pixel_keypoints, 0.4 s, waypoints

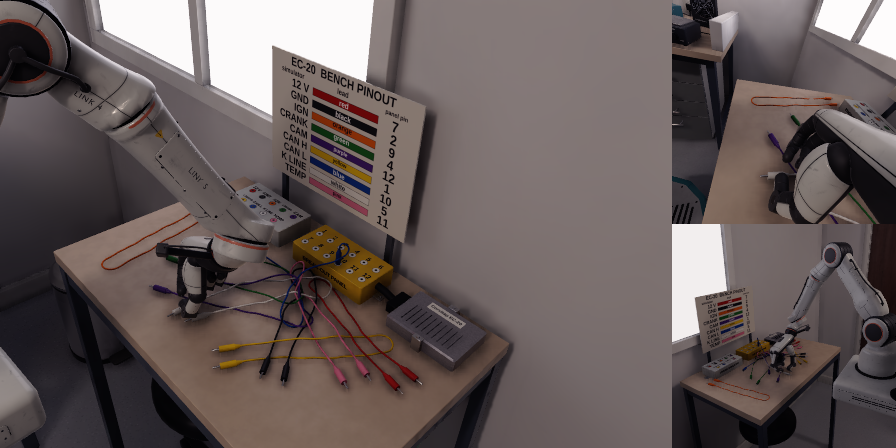R -298 153 1085, -36 82 45, -31 -55 77, 9, tips 24 45 155, 25 88 157, 9 62 106, -14 57 94, -30 56 84. Base. Camera 778, 6 -82 -57

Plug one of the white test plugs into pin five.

R361560506346639506346621510t501500500i500500500m500500500r500500500l500500500
